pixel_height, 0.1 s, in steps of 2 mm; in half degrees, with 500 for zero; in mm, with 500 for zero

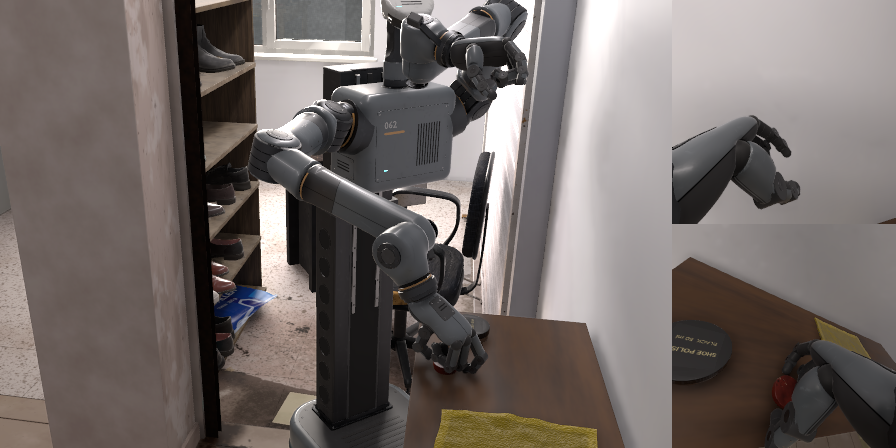R 192 658 1007, -4 99 9, 78 9 -62, 32, tips 17 12 110, 27 78 111, 6 43 73, -13 40 65. L 284 214 1158, 20 58 -79, -91 42 8, 21, tips 16 -21 124, 26 -72 125, 6 -44 75, -13 -40 66. Camera 1631, 0 37 93, 100 -1 0

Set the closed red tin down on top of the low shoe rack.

R446361490500500500502t500500500i500504501m500501501r500500501 L506086708500500500499t500500500i500501500m500500500r500500500
